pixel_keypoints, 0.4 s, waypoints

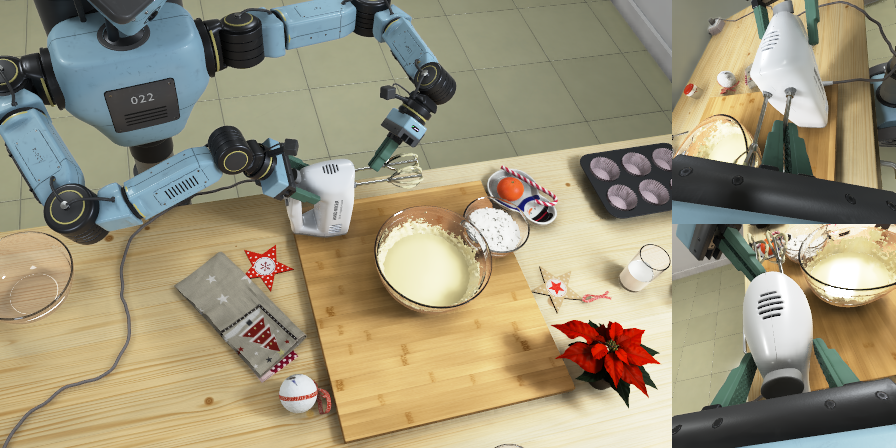R -56 -84 1291, 67 25 70, 23 83 -52, 69. L 85 -129 1329, -59 80 14, -24 -34 91, 5. Camera 1213, 8 -55 -83

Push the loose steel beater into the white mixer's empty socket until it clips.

R434410503473415500480460504 L567347499530411497532414501
